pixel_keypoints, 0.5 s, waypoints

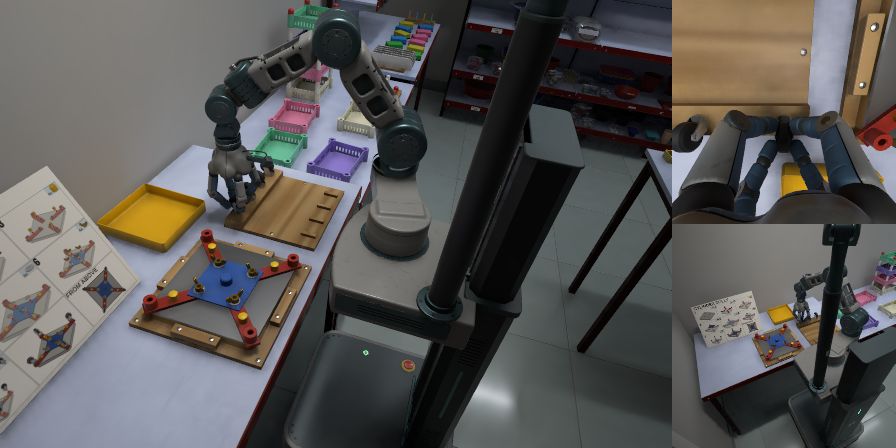R -257 -61 1143, -3 78 62, -88 27 -38, 27, tips 0 -23 158, 23 0 158, 0 23 158, -23 0 158. Base. Camera 754, 9 -77 -63

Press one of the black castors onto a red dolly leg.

R395395491405455488395459495t500522486i464500476m500464476r536500476 B500500500
